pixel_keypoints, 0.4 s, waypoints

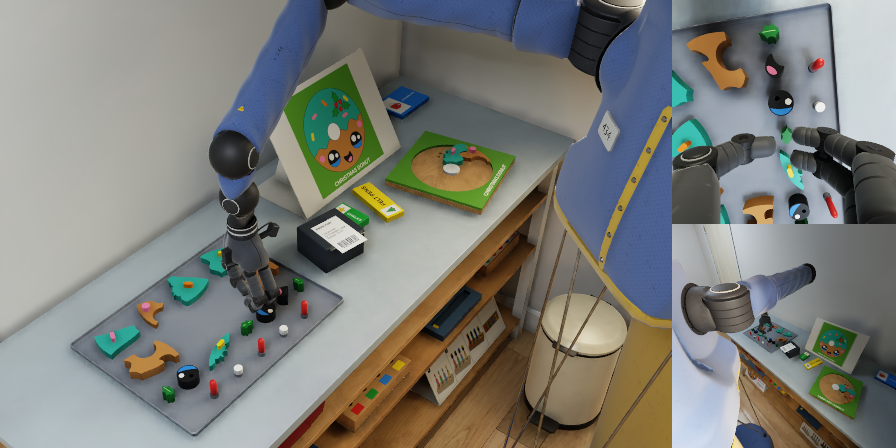R -180 153 1698, 1 78 62, 64 47 -61, 16, tips 0 -20 159, 15 18 160, -15 19 160. Camera 1276, 1 -78 -63

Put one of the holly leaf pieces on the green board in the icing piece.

R404565502404623501411634503t500501500i500500500m500499500
